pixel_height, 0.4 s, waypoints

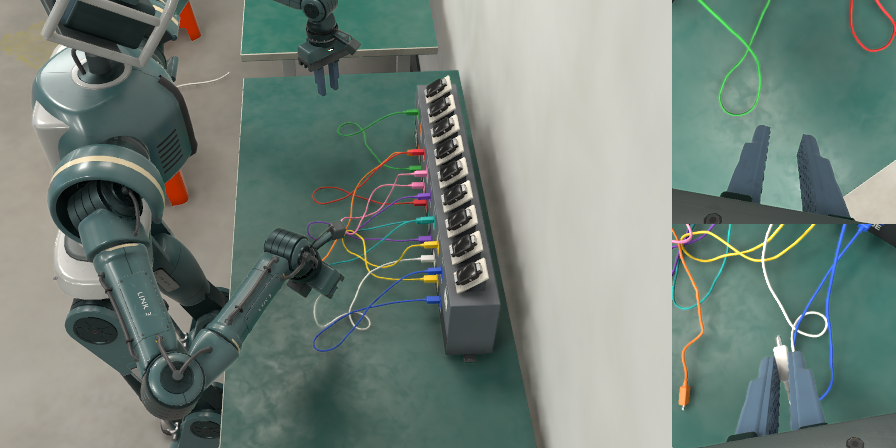R -48 1291 1084, 29 89 36, 78 0 -63, 9. L -48 1249 1630, 6 100 -6, -80 1 -60, 24. Base. Camera 1427, -2 72 69, 100 2 0

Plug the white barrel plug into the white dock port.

R362286143500551498491 L327086178 B500500500
